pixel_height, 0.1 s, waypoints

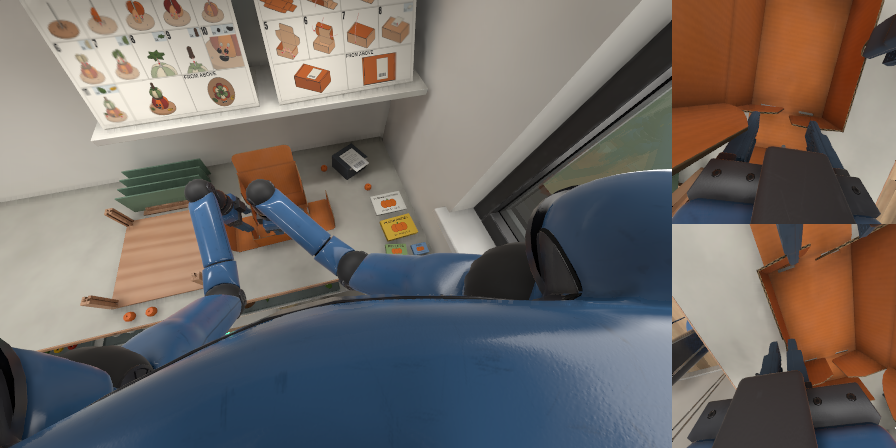R -202 717 342, -1 100 1, -14 -1 99, 13. L -330 742 392, 25 96 11, 27 4 -96, 66. Base. Camera 830, 0 89 45, 100 0 0

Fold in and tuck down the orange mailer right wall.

R296217124500538503487 L249222072498500500502 B500500500
